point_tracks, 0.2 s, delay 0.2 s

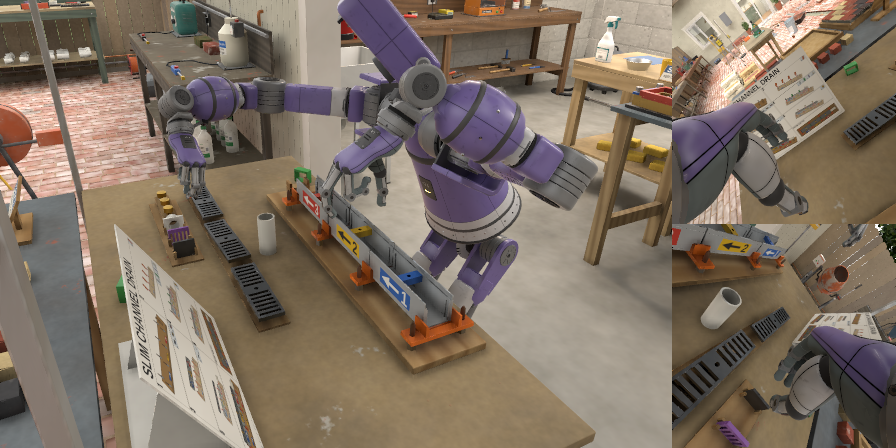R -361 -81 1349, -20 93 31, 60 37 -71, 18, tips 16 29 124, 24 62 125, 6 62 125, -10 40 66. L 35 -35 936, 1 88 47, 94 -17 31, 78, tips 15 0 124, 24 -93 125, 6 -93 125, -10 -40 66. Base. Camera 728, 0 -88 -47
0: (194.6, 143.0, 1.311)
1: (185.7, 187.8, 1.362)
2: (192.0, 192.8, 1.335)
3: (0.016, 0.029, 0.124)
4: (0.024, 0.062, 0.125)
5: (0.006, 0.062, 0.125)
6: (-0.010, 0.040, 0.066)
10: (355.9, 135.8, 0.879)
11: (381.3, 198.1, 0.951)
12: (328.5, 207.4, 0.921)
13: (0.015, 0.000, 0.124)
14: (0.024, -0.093, 0.125)
15: (0.006, -0.093, 0.125)
16: (-0.010, -0.040, 0.066)
base: (0.000, 0.000, 0.000)

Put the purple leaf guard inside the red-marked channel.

0: (182.4, 162.2, 1.344)
1: (174.2, 204.1, 1.399)
2: (176.7, 209.2, 1.374)
3: (0.016, 0.032, 0.123)
4: (0.023, 0.062, 0.125)
6: (-0.010, 0.040, 0.065)
10: (356.1, 135.0, 0.879)
11: (381.5, 197.5, 0.951)
12: (328.4, 206.7, 0.920)
14: (0.024, -0.094, 0.125)
15: (0.006, -0.094, 0.125)
16: (-0.010, -0.041, 0.066)
